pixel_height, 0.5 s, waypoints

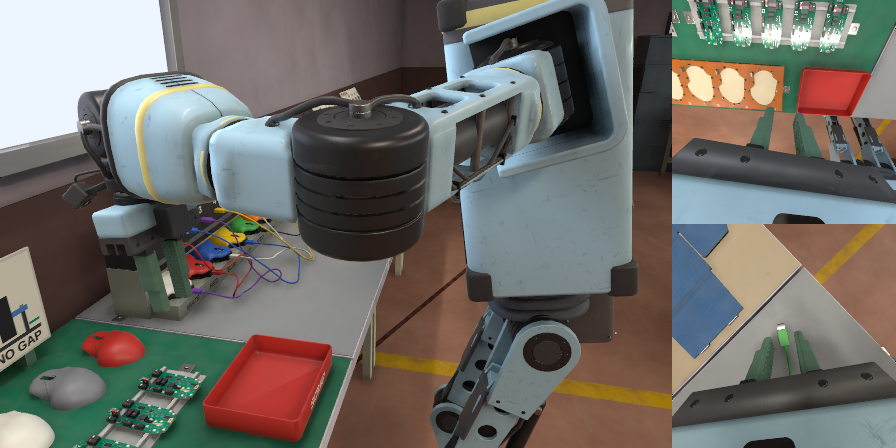R 147 483 1625, 30 91 28, 70 -1 -72, 30. L -203 279 514, 13 99 -6, 41 0 91, 28. Base. Camera 526, 0 35 94, 100 1 0

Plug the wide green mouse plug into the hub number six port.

R378199010500499499500 L170294247 B500500500
